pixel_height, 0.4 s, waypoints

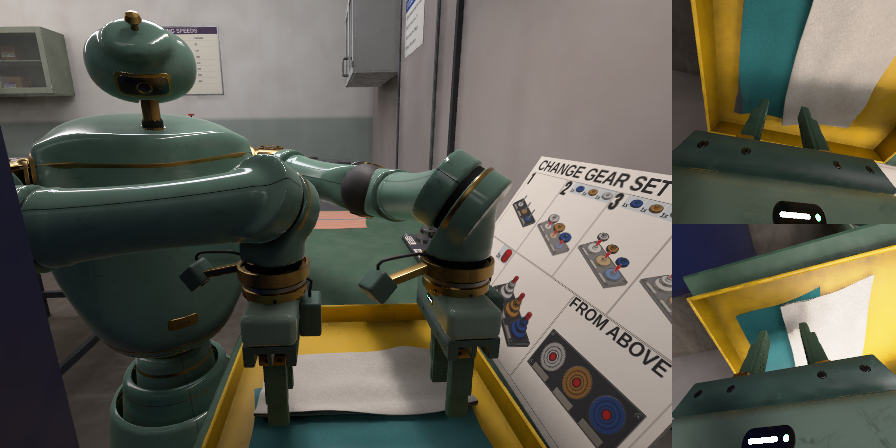R -63 277 330, 0 100 -1, -3 1 100, 42. L 118 276 337, 1 100 0, -4 0 100, 42. Base. Camera 322, 0 26 97, 100 1 0

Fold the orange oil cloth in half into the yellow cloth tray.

R283298130500500500508 L436293131501500500508 B500500500
